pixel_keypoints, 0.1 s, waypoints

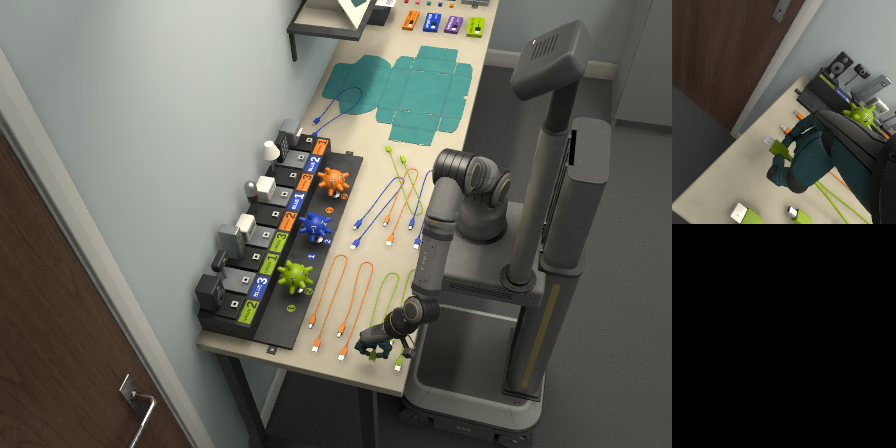R 89 319 1618, 3 74 67, -96 -16 22, 5, tips 15 26 90, 15 50 92, 5 36 54. Base. Camera 1491, -7 -64 -77

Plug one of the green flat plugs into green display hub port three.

R536644493539692494531689493t500504498i500495497m500500499 B500500500
